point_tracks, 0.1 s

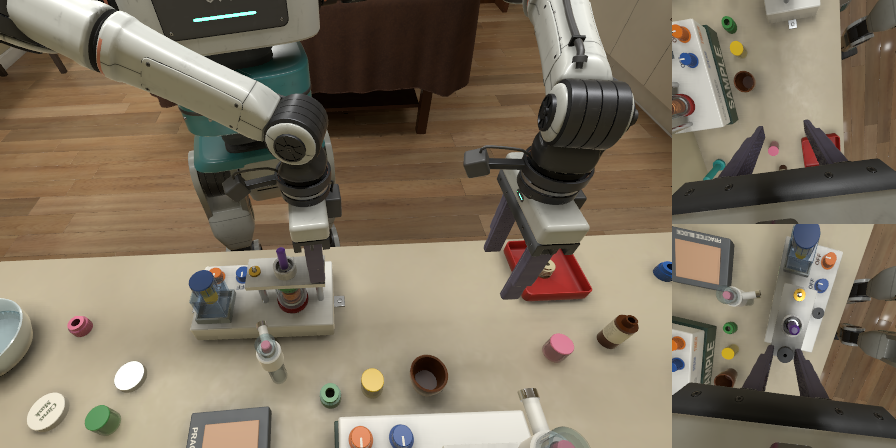R -33 64 607, 4 65 76, -11 -75 65, 38. L 246 64 548, 4 65 76, -2 -76 65, 72. Base. Camera 663, -4 -65 -76
0: (307.9, 212.9, 0.516)
1: (316.4, 277.1, 0.588)
2: (313.6, 248.3, 0.626)
10: (530.4, 211.6, 0.457)
11: (491.8, 241.6, 0.578)
12: (511.7, 293.8, 0.518)
base: (0.000, 0.000, 0.000)

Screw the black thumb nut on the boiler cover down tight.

0: (308.1, 212.4, 0.517)
1: (317.1, 276.4, 0.589)
2: (313.1, 247.9, 0.627)
10: (530.4, 211.5, 0.457)
11: (491.8, 241.5, 0.578)
12: (511.7, 293.7, 0.518)
